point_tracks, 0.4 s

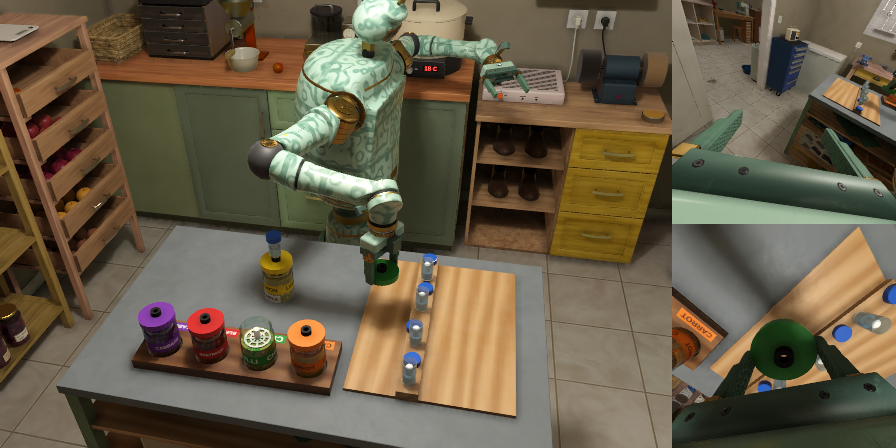R 112 112 1510, 3 81 58, 67 -45 60, 82. L 588 -447 2084, 28 79 -54, -96 19 -23, 110. Base. Camera 1125, -3 -82 -58
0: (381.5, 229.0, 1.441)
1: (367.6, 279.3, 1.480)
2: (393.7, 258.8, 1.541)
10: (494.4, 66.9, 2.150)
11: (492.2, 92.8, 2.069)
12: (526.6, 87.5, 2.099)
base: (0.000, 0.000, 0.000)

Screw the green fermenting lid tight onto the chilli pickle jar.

0: (343.5, 239.5, 1.398)
1: (331.1, 289.8, 1.440)
2: (356.7, 270.5, 1.495)
10: (494.3, 66.9, 2.149)
11: (492.2, 92.8, 2.069)
12: (526.6, 87.5, 2.099)
